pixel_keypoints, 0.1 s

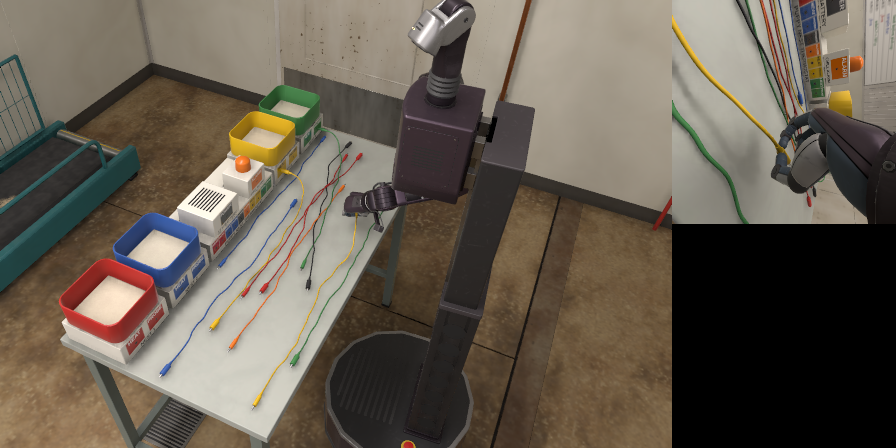R 63 -30 1773, 13 25 96, -97 -17 18, 0, tips 14 29 90, 19 46 92, 5 38 53, -8 35 48, -18 34 43. Base. Camera 1262, 4 -71 -70

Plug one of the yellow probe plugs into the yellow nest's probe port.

R507456495511474497506474495t502509496i499491495m500500500r500501499l500500500 B500500500
